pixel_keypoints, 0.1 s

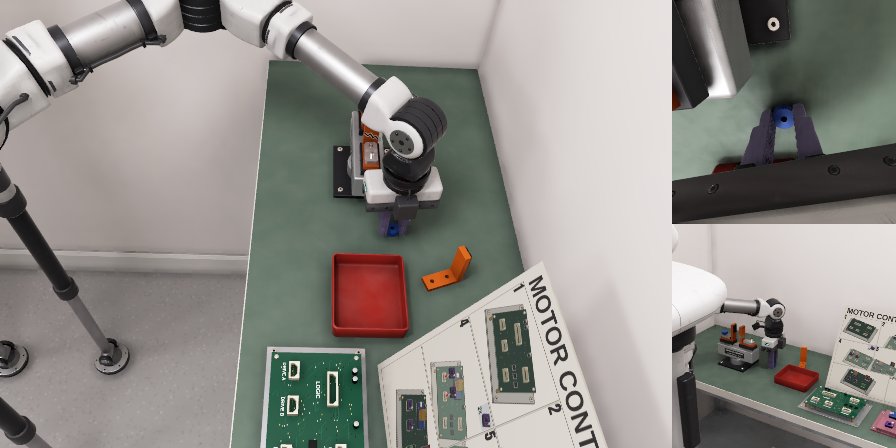R 93 5 960, -6 59 80, 99 -6 12, 21. Base. Camera 781, 6 -60 -80

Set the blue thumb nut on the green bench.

R566432502539505500571502502 B500500500
